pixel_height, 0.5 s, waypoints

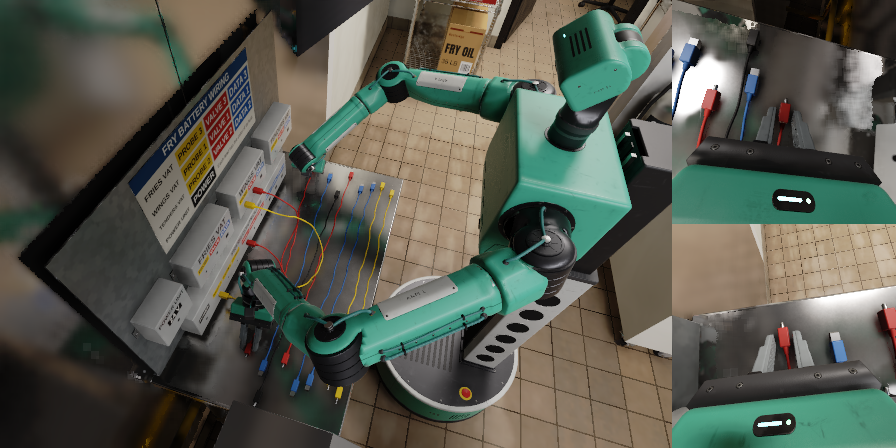R -30 1028 1046, 14 79 60, 97 0 -24, 26. L -176 1027 371, -13 79 -59, -98 0 22, 24. Base. Camera 1043, 4 79 61, 100 -5 0

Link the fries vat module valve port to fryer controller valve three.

R313166022500500500474 L248342022500500500476 B500500500
